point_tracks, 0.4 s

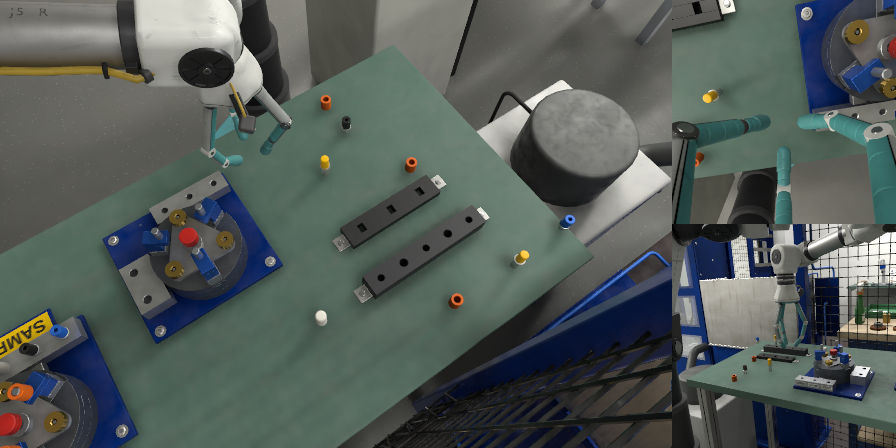R -130 -114 716, 0 37 93, -99 -10 4, 33, tips 0 -23 200, 20 12 199, -20 11 199. Base. Camera 742, -1 -41 -91
0: (231.2, 96.1, 0.605)
1: (264.9, 147.8, 0.715)
2: (229.7, 144.3, 0.718)
3: (0.000, -0.023, 0.200)
4: (0.020, 0.012, 0.199)
5: (-0.020, 0.011, 0.199)
base: (0.000, 0.000, 0.000)

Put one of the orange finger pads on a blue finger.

0: (286.9, 48.7, 0.669)
1: (310.0, 103.1, 0.779)
2: (277.5, 101.2, 0.780)
3: (0.000, -0.023, 0.199)
4: (0.019, 0.012, 0.200)
5: (-0.020, 0.012, 0.199)
